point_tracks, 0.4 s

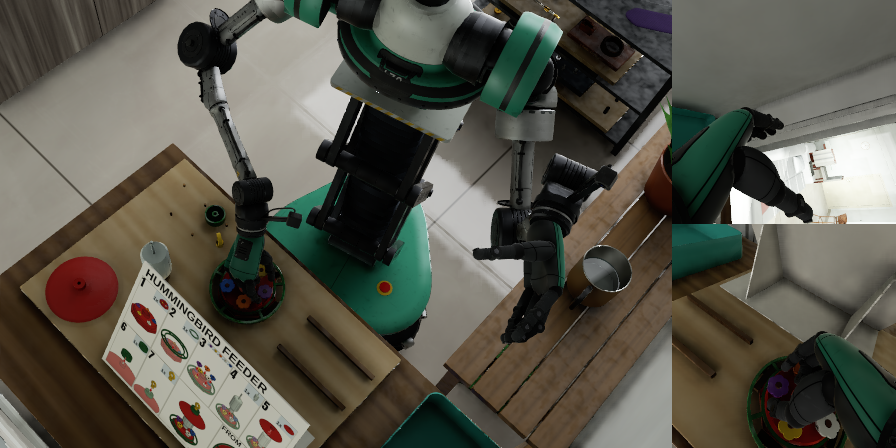R -149 131 1648, 25 55 79, -46 79 -40, 24, tips 15 22 124, 14 77 127, 7 43 74, -10 40 66, -21 39 59. L 217 93 1048, -86 34 -38, -39 -92 6, 96, tips 15 12 123, 21 -106 124, 4 -106 125, -13 -107 122, -28 -104 102. Base. Camera 1628, 10 -44 -89
0: (243.9, 255.7, 1.553)
1: (268.9, 277.1, 1.657)
2: (258.5, 294.3, 1.639)
3: (0.015, 0.022, 0.124)
4: (0.014, 0.077, 0.127)
5: (0.007, 0.043, 0.074)
6: (-0.010, 0.040, 0.066)
7: (-0.021, 0.039, 0.059)
10: (566.1, 260.4, 1.093)
11: (480.7, 252.9, 1.051)
12: (516.3, 333.6, 1.044)
13: (0.015, 0.012, 0.123)
14: (0.021, -0.106, 0.124)
15: (0.004, -0.106, 0.125)
16: (-0.013, -0.107, 0.122)
17: (-0.028, -0.104, 0.102)
base: (0.000, 0.000, 0.000)

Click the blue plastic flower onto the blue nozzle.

0: (244.5, 257.5, 1.564)
1: (267.9, 281.2, 1.666)
2: (257.7, 297.2, 1.648)
4: (0.015, 0.073, 0.126)
7: (-0.021, 0.039, 0.060)
10: (566.3, 259.6, 1.093)
11: (480.9, 252.0, 1.051)
12: (516.5, 332.8, 1.044)
